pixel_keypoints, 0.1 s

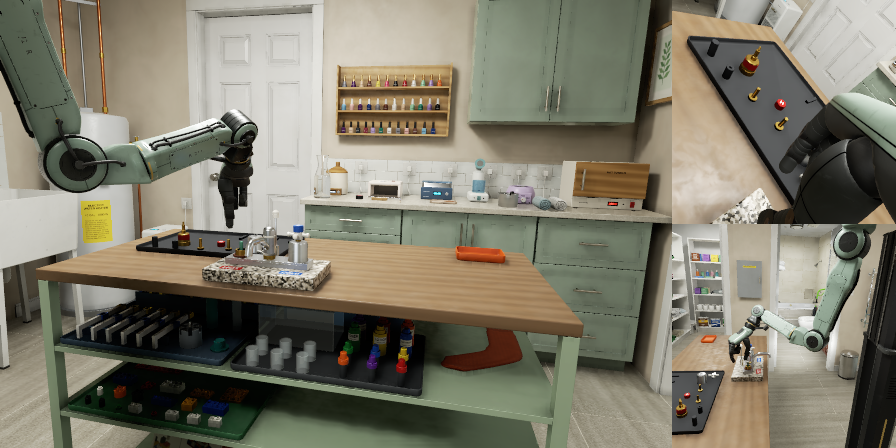R -282 -13 1144, -3 98 18, -26 -18 95, 26, tips 20 25 148, 20 88 150, 8 52 90, -13 48 80. Base. Camera 1143, 2 -99 -17

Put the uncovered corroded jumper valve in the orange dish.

R401428469401501465402495473t500499500i500500500m500500500r500500499
